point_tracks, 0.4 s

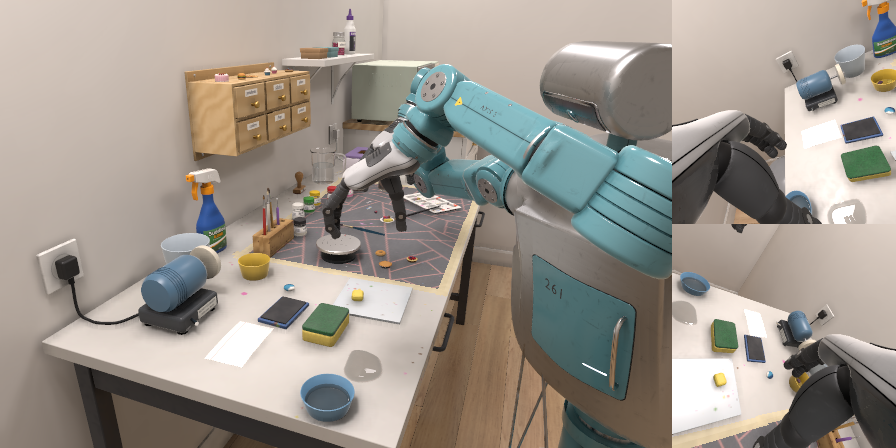R 113 -90 1046, -1 93 37, -92 14 -38, 96, tips 15 -12 123, 21 106 124, 4 106 125. L 50 1 735, 4 85 52, 100 -5 1, 85, tips 15 3 125, 21 -97 126, 4 -98 125. Camera 1293, 0 -93 -37
0: (389.4, 126.3, 1.002)
1: (409.6, 178.7, 1.068)
2: (362.9, 184.7, 1.024)
3: (0.015, -0.012, 0.123)
4: (0.021, 0.106, 0.124)
5: (0.004, 0.106, 0.125)
10: (367.7, 150.8, 0.672)
11: (402.1, 222.2, 0.736)
12: (333.4, 225.7, 0.734)
13: (0.015, 0.003, 0.125)
14: (0.021, -0.097, 0.126)
15: (0.004, -0.098, 0.125)

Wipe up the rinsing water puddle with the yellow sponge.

0: (389.4, 126.5, 1.002)
1: (409.5, 178.9, 1.068)
2: (362.9, 184.8, 1.024)
10: (339.1, 200.0, 0.739)
11: (375.9, 260.4, 0.802)
12: (312.4, 257.6, 0.819)
13: (0.015, 0.005, 0.125)
14: (0.021, -0.099, 0.125)
15: (0.004, -0.099, 0.125)
